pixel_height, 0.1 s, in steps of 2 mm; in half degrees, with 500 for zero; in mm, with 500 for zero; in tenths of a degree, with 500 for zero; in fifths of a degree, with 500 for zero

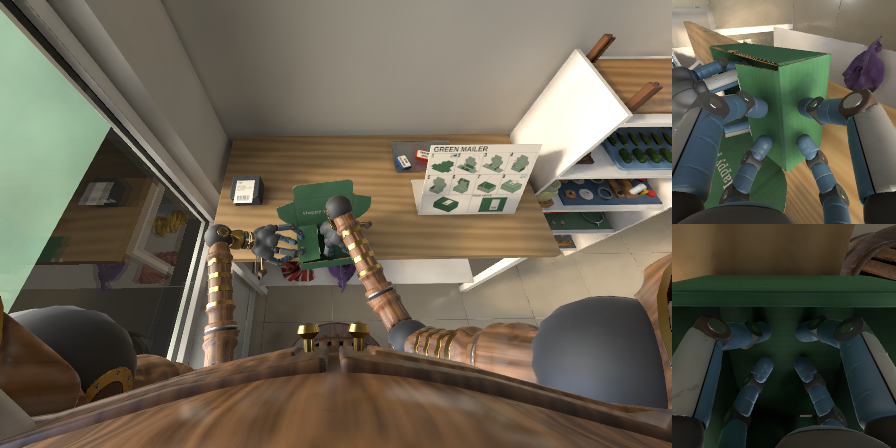R 10 964 420, 0 100 1, -60 0 -80, 47, tips 0 -34 179, 33 0 179, 0 32 179, -33 0 179. L -145 908 389, 77 62 16, -34 61 -72, 52, tips 0 35 179, 36 -3 179, 0 -36 179, -35 1 178. Base. Head -1 62. Camera 1836, 0 88 47, 100 0 0

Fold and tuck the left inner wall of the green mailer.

R337245432499500500509t500496502i504501502m499505502r500501501 L299246457499501506501t500501500i501507501m500500500r499498502 B500500500 E501500
